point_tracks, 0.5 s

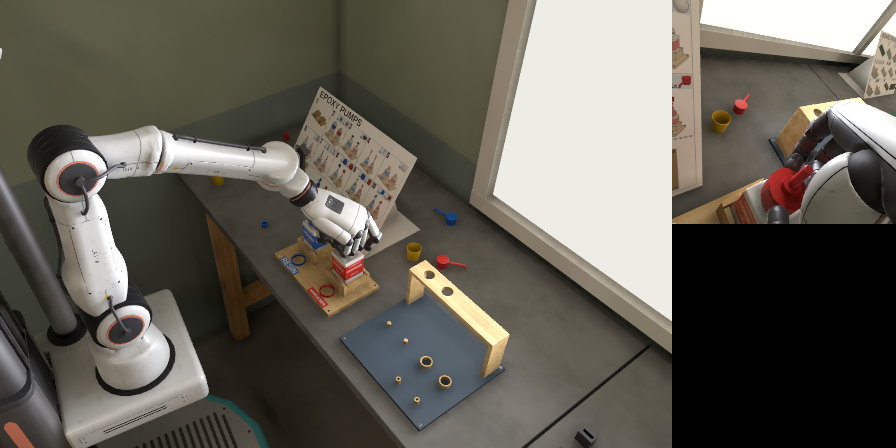R 29 54 1393, 8 65 75, 96 17 -24, 24, tips 23 35 155, 24 96 157, 9 64 89, -14 61 80, -31 60 72. Base. Camera 1942, -1 -73 -68
0: (343.9, 212.3, 1.302)
1: (338.5, 244.4, 1.398)
2: (356.2, 247.6, 1.388)
3: (0.023, 0.035, 0.155)
4: (0.024, 0.096, 0.157)
5: (0.009, 0.064, 0.089)
6: (-0.014, 0.061, 0.080)
7: (-0.031, 0.060, 0.072)
base: (0.000, 0.000, 0.000)

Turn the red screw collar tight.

0: (340.4, 209.2, 1.311)
1: (344.6, 243.0, 1.402)
2: (349.3, 250.5, 1.382)
3: (0.024, 0.045, 0.152)
4: (0.025, 0.086, 0.153)
5: (0.009, 0.063, 0.089)
6: (-0.014, 0.060, 0.080)
7: (-0.031, 0.059, 0.072)
